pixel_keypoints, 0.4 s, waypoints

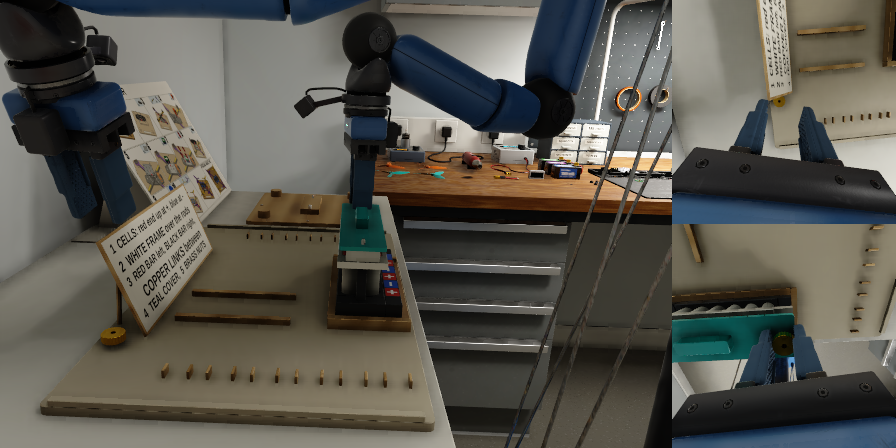R 37 -39 796, -4 96 28, -9 -28 96, 24. L -239 -20 542, 6 83 56, 96 11 -27, 38. Base. Camera 312, 3 -96 -29

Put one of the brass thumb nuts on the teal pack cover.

R524341500522464516520459486 L221296499287471498239462499 B500500501
